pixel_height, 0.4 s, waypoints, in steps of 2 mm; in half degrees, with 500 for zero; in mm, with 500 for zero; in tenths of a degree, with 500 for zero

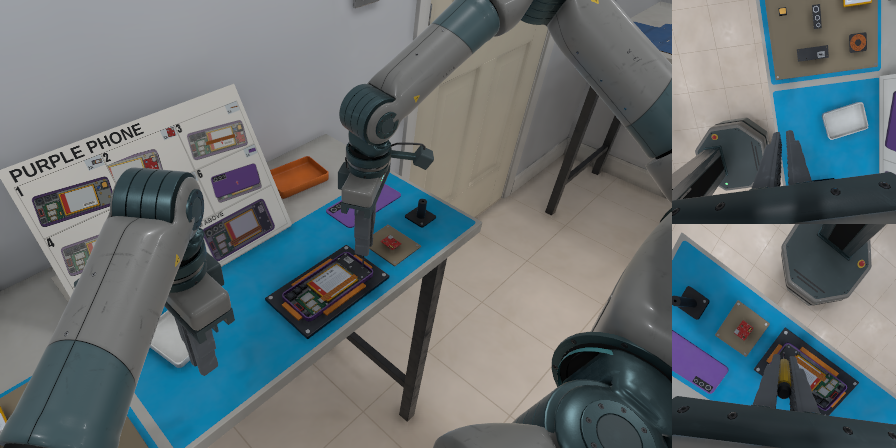R 53 617 654, 1 100 1, -32 1 -95, 14. L -172 570 383, 0 100 0, -70 0 71, 9. Base. Camera 1545, 0 66 75, 100 0 0

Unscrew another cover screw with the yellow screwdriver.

R363246460498373500486 L202358488500500500501 B500500500
